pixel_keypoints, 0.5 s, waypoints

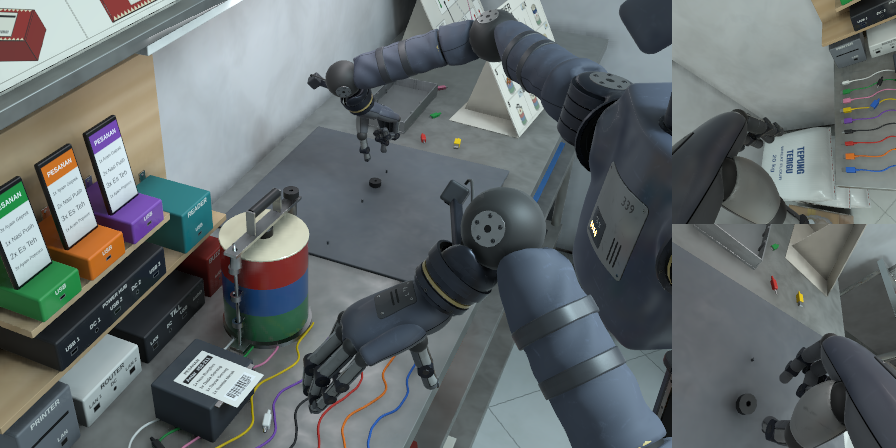R 87 -161 1796, 6 88 46, 68 -38 63, 25, tips 15 19 124, 15 74 126, 6 44 74, -10 40 66, -21 39 60. L 38 160 831, -2 83 56, 100 -3 8, 96, tips 15 12 123, 21 -106 124, 4 -106 125, -13 -107 122, -28 -104 102. Base. Camera 973, 2 -83 -56

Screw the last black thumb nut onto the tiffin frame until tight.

R535359524532439524544428523t500500500m500500500r500500500l500501500 L541596500
